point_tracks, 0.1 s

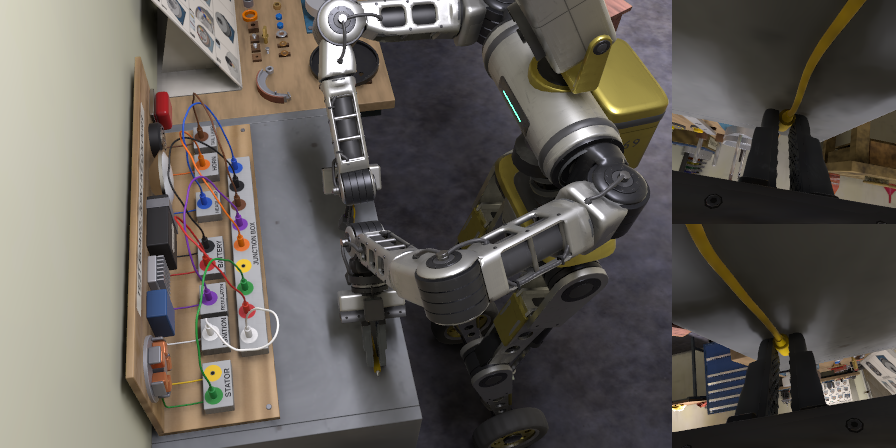R 23 -107 1515, -7 -19 98, -99 9 -6, 10. L 70 233 1263, 9 99 11, 99 -10 6, 10. Base. Camera 1174, -1 -59 -81
0: (351.3, 179.3, 1.397)
1: (352.9, 171.0, 1.515)
2: (338.7, 172.2, 1.514)
10: (369.0, 289.5, 1.250)
11: (383.6, 356.3, 1.264)
12: (366.6, 358.2, 1.262)
base: (0.000, 0.000, 0.000)

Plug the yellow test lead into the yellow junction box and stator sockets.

0: (350.9, 170.2, 1.380)
1: (350.6, 166.8, 1.500)
2: (341.0, 167.2, 1.498)
10: (369.8, 285.1, 1.230)
11: (381.1, 351.9, 1.251)
12: (369.7, 353.4, 1.249)
